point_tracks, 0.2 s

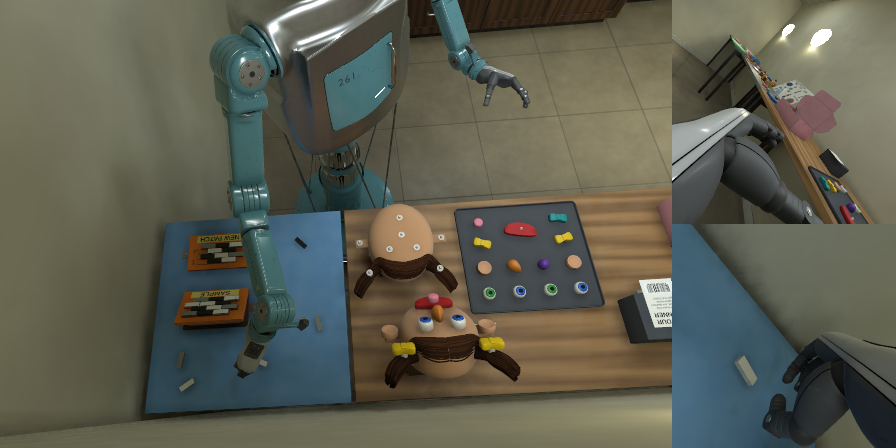R -224 323 1042, -36 20 91, -35 88 -33, 9, tips 18 30 107, 18 64 108, 7 44 74. L 506 -362 1239, 0 93 -38, -100 1 4, 96, tips 15 12 123, 21 -106 124, 4 -106 125. Base. Camera 1114, -6 -38 -92
0: (254.4, 356.3, 0.933)
1: (248.0, 346.4, 1.047)
2: (243.1, 357.8, 1.037)
3: (0.018, 0.030, 0.107)
4: (0.018, 0.064, 0.108)
5: (0.007, 0.044, 0.074)
10: (499.4, 69.4, 1.285)
11: (485.5, 101.6, 1.242)
12: (525.1, 100.7, 1.237)
13: (0.015, 0.012, 0.123)
14: (0.021, -0.106, 0.124)
15: (0.004, -0.106, 0.125)
base: (0.000, 0.000, 0.000)

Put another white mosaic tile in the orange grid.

0: (258.1, 361.6, 0.948)
1: (252.2, 350.9, 1.063)
2: (247.0, 362.1, 1.053)
3: (0.018, 0.029, 0.107)
5: (0.006, 0.044, 0.074)
